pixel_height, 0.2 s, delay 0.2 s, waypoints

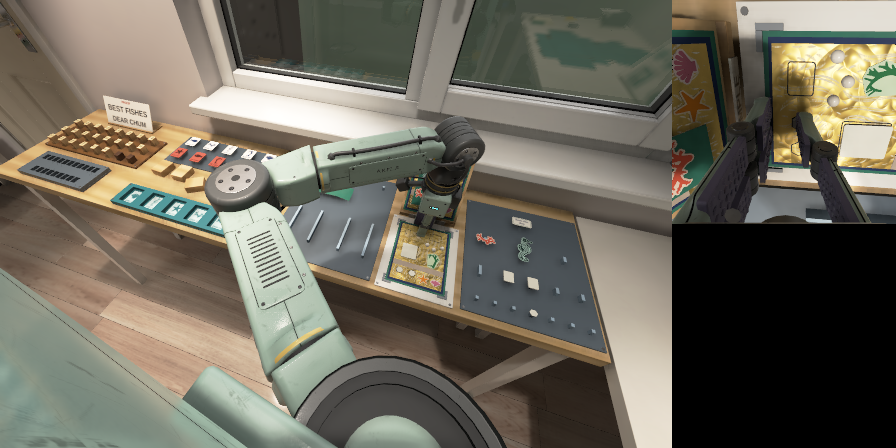R 212 525 429, 2 100 8, -32 9 -94, 21. Base. Camera 549, 0 77 64, 100 0 0

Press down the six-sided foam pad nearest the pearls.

R422226018499500500500 B500500500
